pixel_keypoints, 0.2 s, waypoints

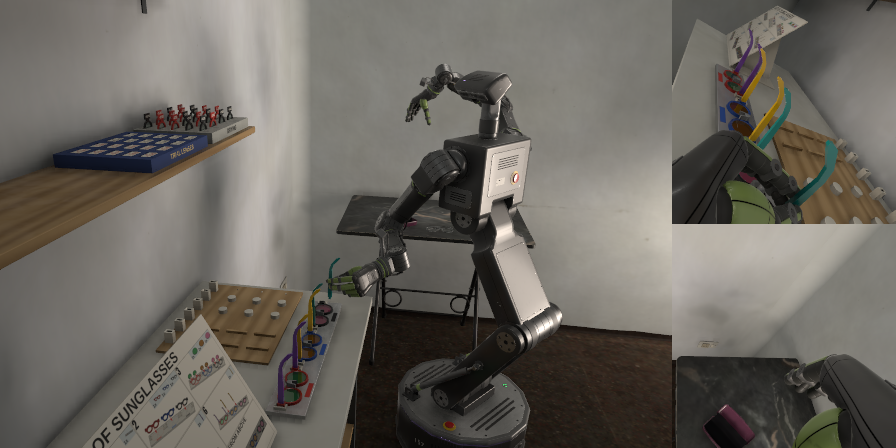R 349 -438 2179, -1 94 34, -65 -27 71, 96, tips 15 -12 123, 21 106 124, 4 106 125, -13 107 122, -28 104 102. L -11 175 1536, -94 23 25, 16 -33 93, 0, tips 16 -39 125, 25 -52 126, 8 -54 125, -10 -43 56, -22 -42 51. Base. Camera 782, 1 -94 -34

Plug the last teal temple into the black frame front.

R582302500591348500570343500 L533574501496584500495588500t507459476i493522489m497518489r500500500l501501500
